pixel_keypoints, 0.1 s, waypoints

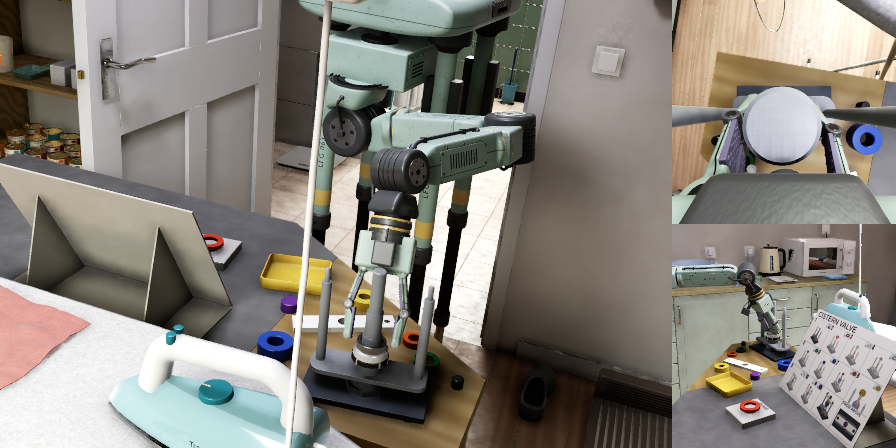R 56 161 1188, -17 99 -4, -97 -16 16, 60. Camera 760, 8 -90 -43

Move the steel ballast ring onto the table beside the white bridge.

R549541499555663502517653498
